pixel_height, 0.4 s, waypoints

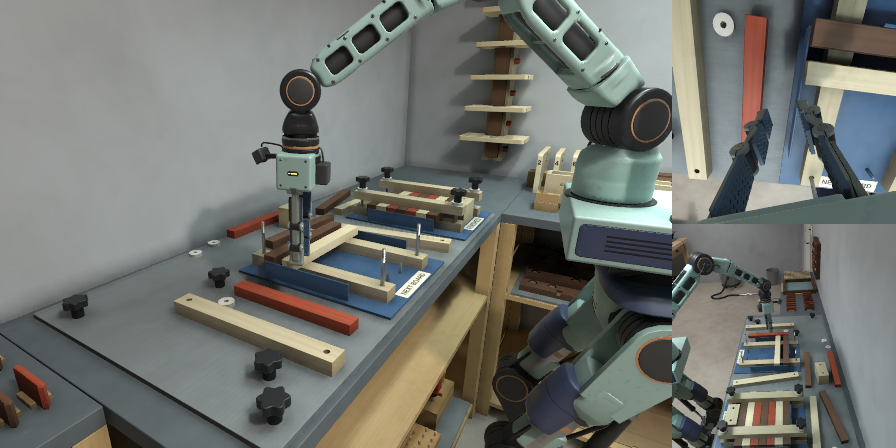R -66 294 719, -3 100 1, 18 0 98, 35. Base. Camera 401, 0 32 95, 100 0 0

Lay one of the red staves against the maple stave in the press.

R291265095499540498500 B500500500
